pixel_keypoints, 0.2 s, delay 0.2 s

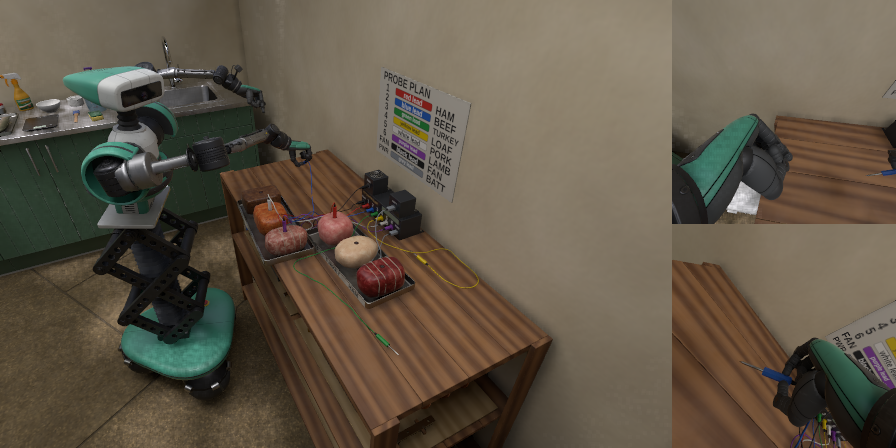R -127 -247 1668, 29 80 53, 73 -54 41, 1, tips 18 35 106, 19 56 107, 7 45 63, -10 43 56, -22 42 51. L -326 -505 1774, 45 88 15, -61 42 -67, 0, tips 21 -44 80, 17 -47 124, 6 -43 74, -10 -40 66, -22 -38 60. Base. Camera 905, 0 -82 -57

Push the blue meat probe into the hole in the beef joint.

R454359498469397487471396485t501510494i502490494m500500500r500500500l500500500 L413292500t500500500i500499501m500500500r500500500l500500500
